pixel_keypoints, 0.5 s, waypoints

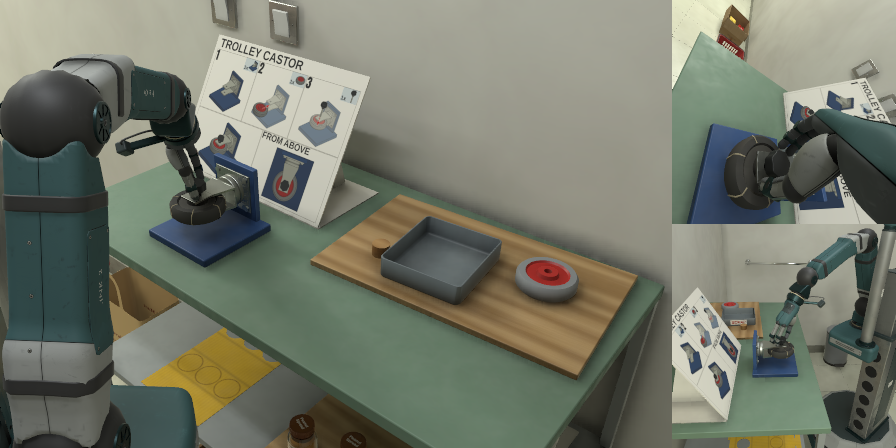R -253 -72 1214, 20 81 55, -22 -51 83, 47, tips 18 16 124, 20 78 125, 4 78 125. Base. Camera 1550, 1 -85 -52

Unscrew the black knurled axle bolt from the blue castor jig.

R341346501358449501359426498t497501500i500499500m500500500 B500500500
